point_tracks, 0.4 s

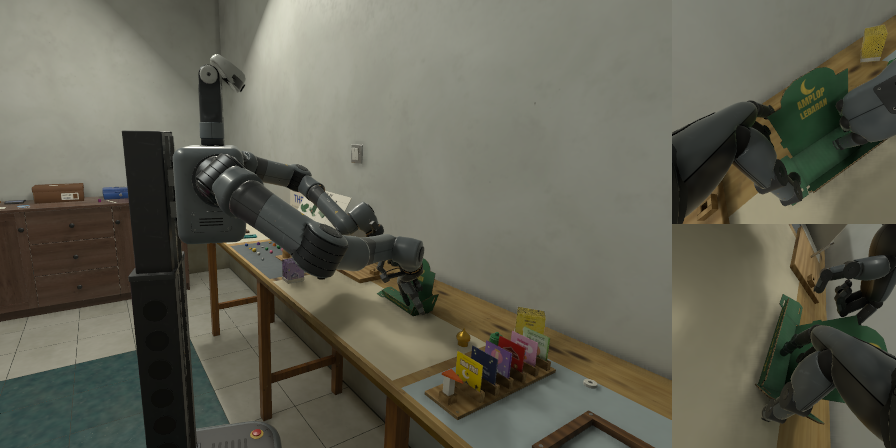R 240 244 1198, 38 91 17, -14 -12 98, 53, tips 17 -1 124, 28 93 126, 6 45 63, -13 42 57. L 196 161 1313, 2 100 -8, -96 0 -29, 43, tips 17 -8 117, 28 -91 121, 6 -44 75, -13 -40 67. Base. Camera 518, 2 -98 -21
0: (400.1, 268.2, 1.178)
1: (418.3, 307.5, 1.162)
2: (410.1, 299.8, 1.234)
3: (0.017, -0.001, 0.124)
4: (0.028, 0.093, 0.126)
5: (0.006, 0.045, 0.063)
6: (-0.013, 0.042, 0.057)
10: (392.9, 235.5, 1.322)
11: (385.4, 271.9, 1.304)
12: (402.7, 271.2, 1.322)
13: (0.017, -0.008, 0.117)
14: (0.028, -0.091, 0.121)
15: (0.006, -0.044, 0.075)
16: (-0.013, -0.040, 0.067)
base: (0.000, 0.000, 0.000)

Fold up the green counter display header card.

0: (399.9, 271.2, 1.186)
1: (417.2, 309.6, 1.173)
2: (410.8, 303.9, 1.231)
3: (0.017, 0.006, 0.125)
4: (0.028, 0.089, 0.127)
6: (-0.013, 0.041, 0.057)
10: (388.3, 240.7, 1.335)
11: (383.9, 277.2, 1.300)
12: (401.8, 275.6, 1.328)
13: (0.017, -0.001, 0.123)
14: (0.028, -0.093, 0.126)
16: (-0.013, -0.040, 0.066)
